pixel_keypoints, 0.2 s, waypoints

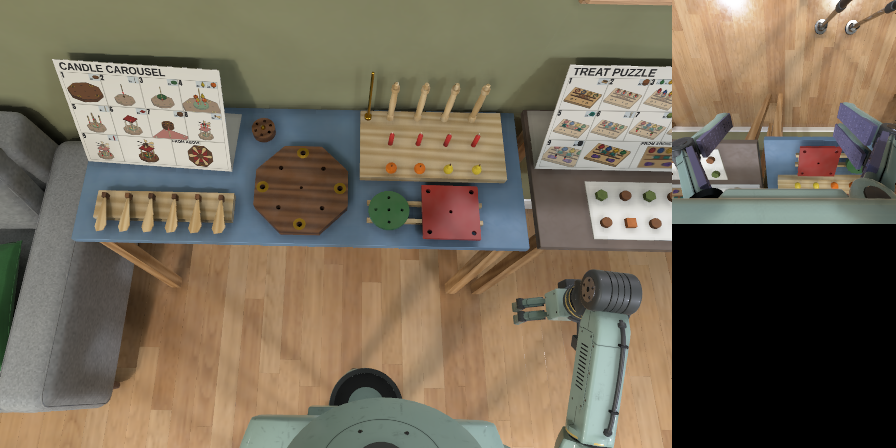R 446 192 1000, 0 33 94, -100 -2 1, 120. Base. Camera 1236, 0 -33 -94

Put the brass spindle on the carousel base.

R735619500 B500505500
